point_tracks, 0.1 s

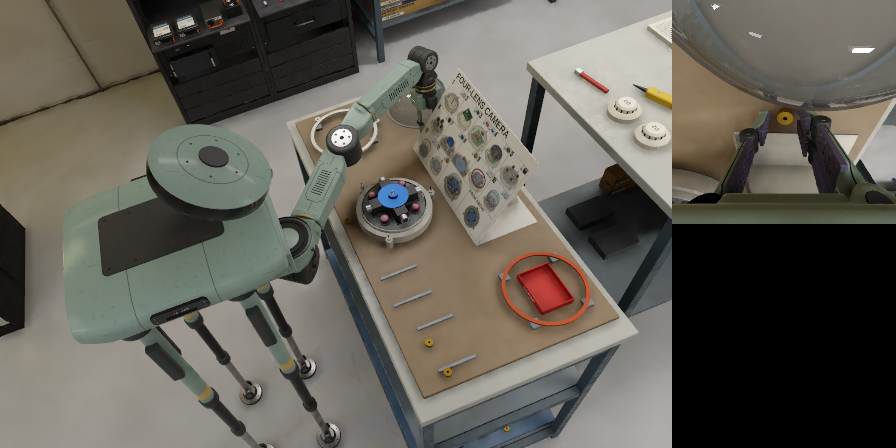R 306 -315 1775, 20 70 68, 92 -37 11, 35. Base. Camera 1312, -14 -59 -80
0: (425.3, 95.3, 1.693)
1: (420.8, 129.8, 1.772)
2: (435.9, 124.0, 1.778)
base: (0.000, 0.000, 0.000)

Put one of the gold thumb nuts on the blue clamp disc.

0: (425.3, 95.2, 1.693)
1: (424.2, 128.4, 1.773)
2: (432.4, 125.3, 1.776)
